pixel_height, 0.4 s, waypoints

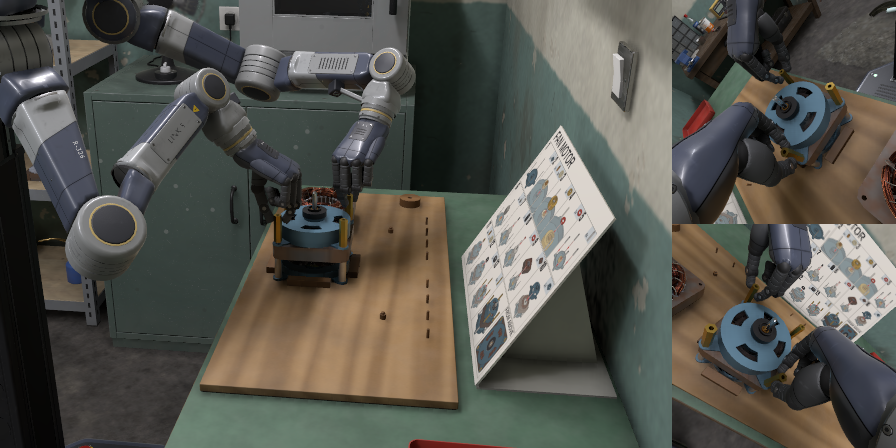R -89 511 1237, 0 100 1, 100 0 -4, 4, tips 15 33 124, 16 60 125, 7 44 74, -10 40 65, -22 39 59. L 31 514 1334, 0 100 0, 54 0 84, 4, tips 15 -33 124, 16 -60 125, 6 -43 74, -9 -40 66, -21 -39 59. Base. Camera 643, 1 39 92, 100 -2 0

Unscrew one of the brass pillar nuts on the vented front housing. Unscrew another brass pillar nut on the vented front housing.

R277215130499496500497t501515495i502485495m500500498r500500497l501500498 L348196128500497500496t501490496i502510496m500500497r500500497l500500497 B500500500
